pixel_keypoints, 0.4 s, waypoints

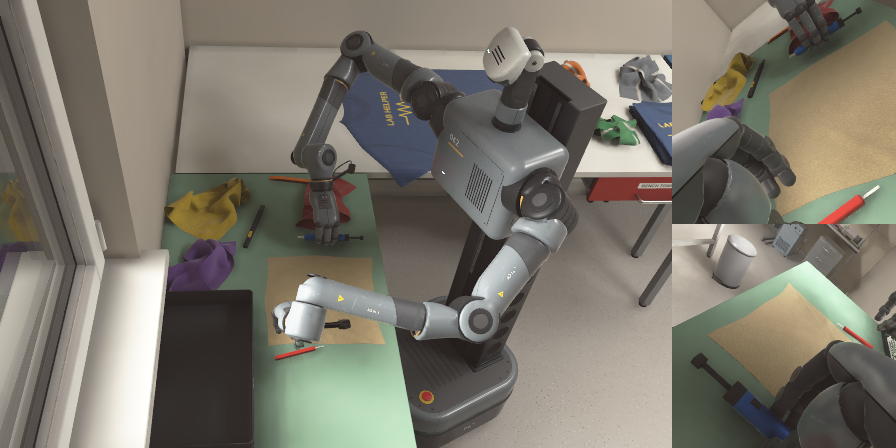R -21 34 1807, -7 70 71, 17 71 -68, 15, tips 17 28 124, 25 61 125, 6 59 125, -13 57 121. L -94 256 1525, -9 69 71, 32 70 -64, 32, tips 17 -22 124, 26 -71 124, 6 -71 124, -15 -71 121. Base. Camera 2133, 8 -69 -72

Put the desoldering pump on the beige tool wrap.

R493478471490521470491530475t501513496i499492497m500495498r500498499 L460617500461676501455652499t500500500i500500500m500499500r500500500 B500500500
